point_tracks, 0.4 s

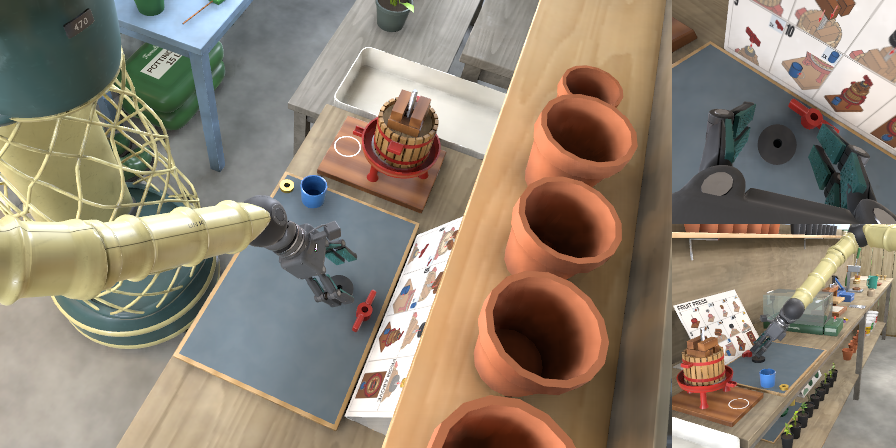R 11 106 1056, 59 48 65, -8 84 -54, 80. Base. Camera 1010, 8 -53 -84
0: (301.9, 249.9, 0.978)
1: (342.6, 255.0, 1.083)
2: (338.6, 301.1, 1.029)
base: (0.000, 0.000, 0.000)

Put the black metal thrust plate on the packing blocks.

0: (305.2, 256.4, 1.000)
1: (344.8, 261.7, 1.105)
2: (341.1, 305.2, 1.053)
